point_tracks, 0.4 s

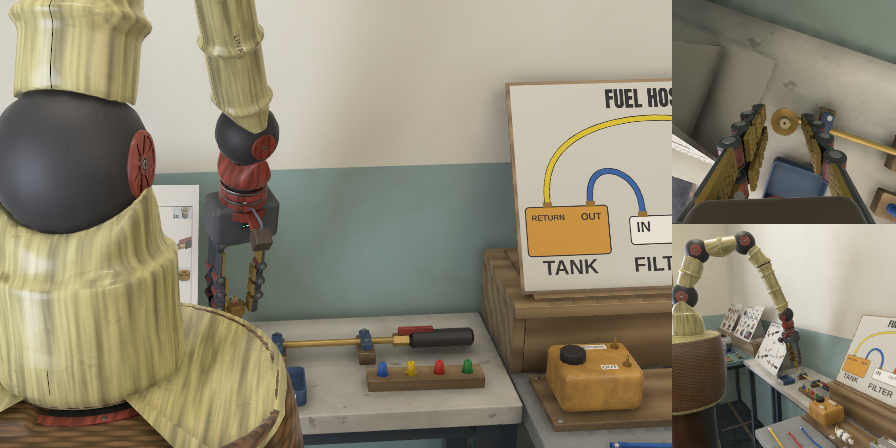R -144 110 1504, -11 82 57, 90 -16 40, 38. Camera 748, -1 -93 -36
0: (239.1, 231.7, 1.436)
1: (214.9, 303.6, 1.493)
2: (253.2, 296.0, 1.516)

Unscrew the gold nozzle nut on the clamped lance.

0: (242.2, 231.0, 1.440)
1: (228.6, 301.2, 1.501)
2: (241.3, 297.9, 1.511)
